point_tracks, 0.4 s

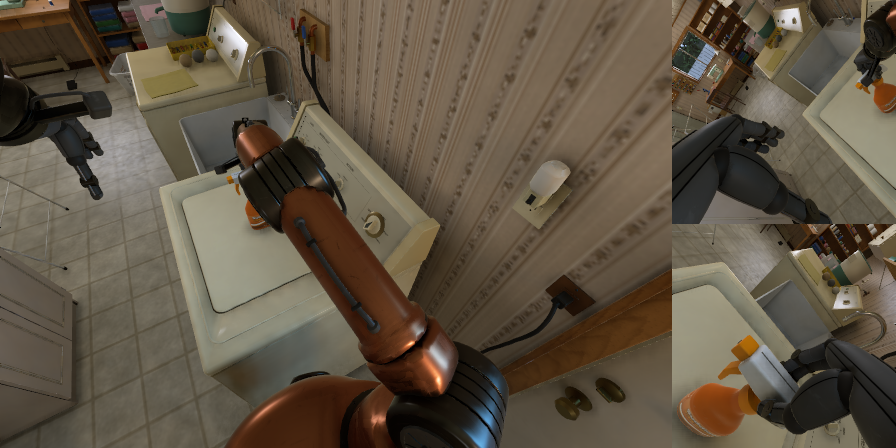R -239 -132 825, 0 63 78, -48 -68 55, 19, tips 13 22 104, 20 54 105, 5 54 105, -8 35 47. L -336 -75 412, 0 63 78, 48 68 -55, 81, tips 13 10 103, 18 -89 104, 3 -89 105, -11 -90 102. Camera 762, 0 -63 -78
0: (238.0, 138.6, 0.732)
1: (251.1, 179.6, 0.814)
2: (246.6, 171.2, 0.836)
3: (0.013, 0.022, 0.104)
4: (0.020, 0.054, 0.105)
5: (0.005, 0.054, 0.105)
6: (-0.008, 0.035, 0.047)
10: (22.6, 82.6, 0.319)
11: (94.3, 191.5, 0.384)
12: (92.0, 149.3, 0.440)
13: (0.013, 0.010, 0.103)
14: (0.018, -0.089, 0.104)
15: (0.003, -0.089, 0.105)
16: (-0.011, -0.090, 0.102)

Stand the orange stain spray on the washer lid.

0: (235.8, 130.1, 0.712)
1: (250.9, 175.8, 0.788)
2: (243.3, 161.5, 0.824)
3: (0.013, 0.006, 0.104)
4: (0.020, 0.073, 0.105)
5: (0.005, 0.072, 0.105)
6: (-0.008, 0.034, 0.051)
10: (22.6, 82.5, 0.319)
11: (94.3, 191.5, 0.384)
12: (92.0, 149.3, 0.440)
